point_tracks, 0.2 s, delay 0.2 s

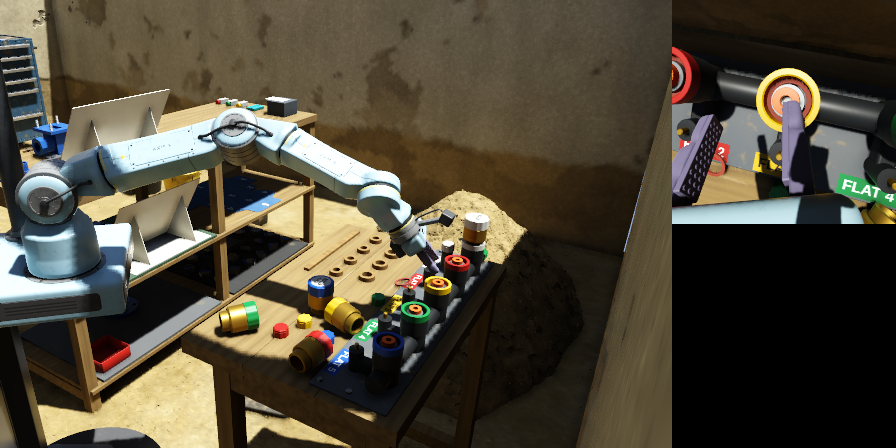R 201 89 1149, 60 76 24, -16 40 -90, 49. Base. Camera 674, 3 -91 -41
0: (398.7, 221.9, 1.120)
1: (431.9, 258.3, 1.180)
2: (431.9, 274.2, 1.117)
base: (0.000, 0.000, 0.000)

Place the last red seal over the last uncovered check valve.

0: (381.0, 219.9, 1.220)
1: (412.7, 257.5, 1.270)
2: (405.2, 271.9, 1.207)
